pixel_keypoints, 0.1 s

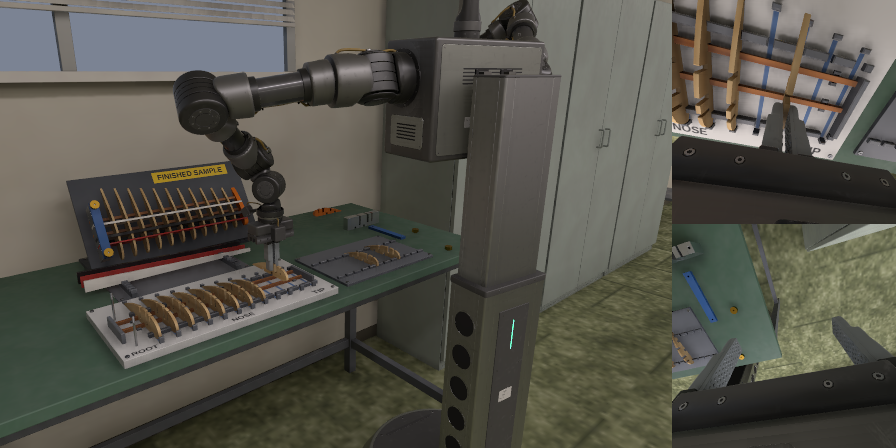R 414 -312 1846, 0 96 29, 78 -18 60, 110. L -167 107 1297, 0 96 29, 77 -18 62, 5. Base. Camera 1383, 0 -96 -29

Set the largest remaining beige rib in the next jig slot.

R612324500 L424504488429569487424571491 B500500500
